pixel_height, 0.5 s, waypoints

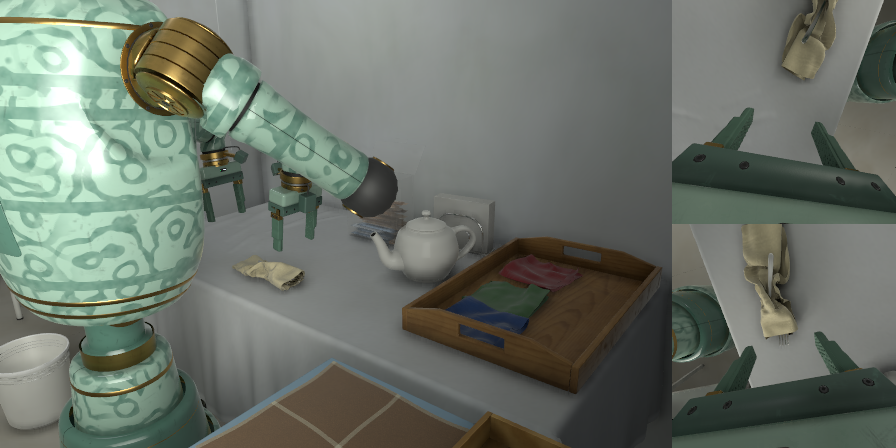R -108 388 1091, -11 99 10, 69 1 73, 82. L -290 379 1284, 12 99 -10, -69 1 -73, 81. Base. Camera 495, -1 31 95, 100 5 0

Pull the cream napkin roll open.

R293242097500500500518 L237221100498500498518 B500500500
